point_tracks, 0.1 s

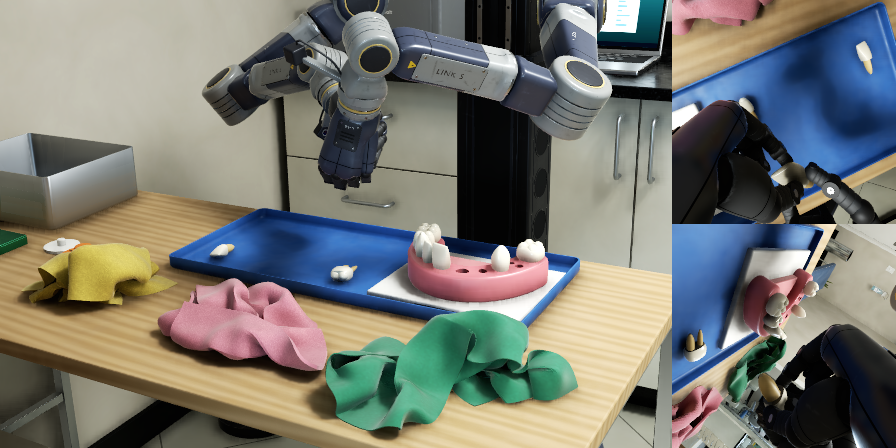R 14 -88 1470, -33 62 -71, 93 32 -15, 9, tips 16 31 124, 16 64 125, 7 45 63, -11 43 56, -22 41 51. L 9 -85 1447, 9 24 97, 34 -92 20, 5, tips 15 -32 124, 16 -61 125, 6 -44 74, -10 -40 66, -21 -39 59. Base. Camera 560, -4 -94 -33
0: (368.6, 121.3, 1.555)
1: (335.4, 161.7, 1.472)
2: (353.3, 167.6, 1.467)
3: (0.016, 0.031, 0.124)
4: (0.016, 0.064, 0.125)
5: (0.007, 0.045, 0.063)
6: (-0.011, 0.043, 0.056)
7: (-0.022, 0.041, 0.051)
10: (334.4, 140.3, 1.331)
11: (344.2, 158.4, 1.449)
12: (338.4, 173.8, 1.444)
13: (0.015, -0.032, 0.124)
14: (0.016, -0.061, 0.125)
15: (0.006, -0.044, 0.074)
16: (-0.010, -0.040, 0.066)
17: (-0.021, -0.039, 0.059)
base: (0.000, 0.000, 0.000)

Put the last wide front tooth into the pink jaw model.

0: (368.4, 121.2, 1.555)
1: (338.1, 162.6, 1.472)
2: (350.4, 166.7, 1.469)
3: (0.016, 0.036, 0.123)
4: (0.016, 0.059, 0.124)
7: (-0.022, 0.041, 0.050)
10: (334.4, 140.4, 1.331)
11: (343.6, 160.1, 1.449)
12: (339.1, 172.3, 1.445)
13: (0.016, -0.041, 0.122)
14: (0.017, -0.051, 0.122)
15: (0.007, -0.044, 0.072)
16: (-0.010, -0.040, 0.064)
17: (-0.021, -0.039, 0.057)
